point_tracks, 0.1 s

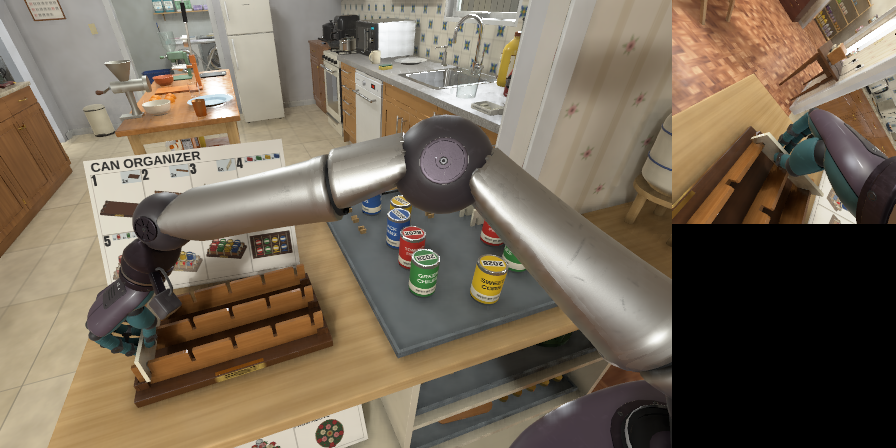R -314 193 532, 1 72 69, -88 33 -34, 2, tips 15 36 125, 21 53 126, 4 52 124, -12 48 122, -28 50 109. Base. Camera 528, -5 -82 -57
0: (102.1, 301.7, 0.449)
1: (146.6, 340.5, 0.536)
2: (131.8, 346.8, 0.528)
3: (0.015, 0.036, 0.125)
4: (0.021, 0.053, 0.126)
5: (0.004, 0.052, 0.124)
6: (-0.012, 0.048, 0.122)
7: (-0.028, 0.050, 0.109)
base: (0.000, 0.000, 0.000)

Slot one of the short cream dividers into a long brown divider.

0: (105.3, 302.7, 0.452)
1: (148.4, 341.4, 0.538)
2: (135.1, 347.1, 0.531)
3: (0.014, 0.047, 0.120)
4: (0.020, 0.043, 0.122)
6: (-0.012, 0.045, 0.120)
